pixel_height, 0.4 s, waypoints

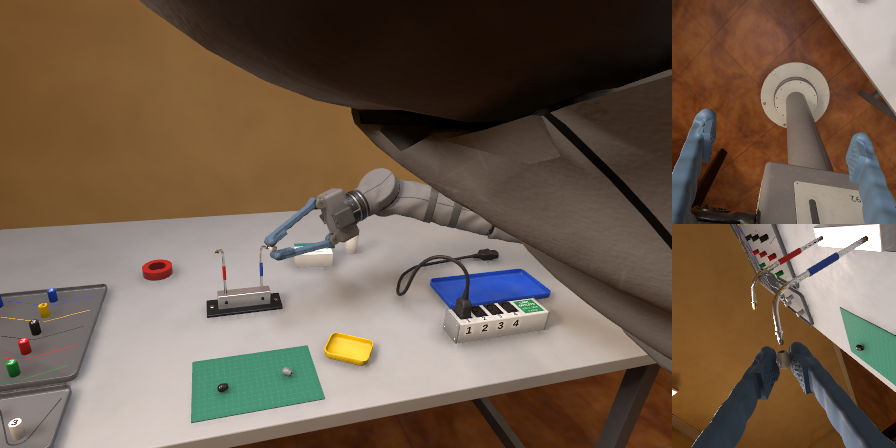R -95 373 726, -81 28 -52, 40 91 -14, 11. L 157 96 336, 0 100 0, 59 0 81, 124. Camera 530, 2 40 91, 100 -4 0

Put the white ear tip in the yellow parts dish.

R302265144500512453489 L529170434
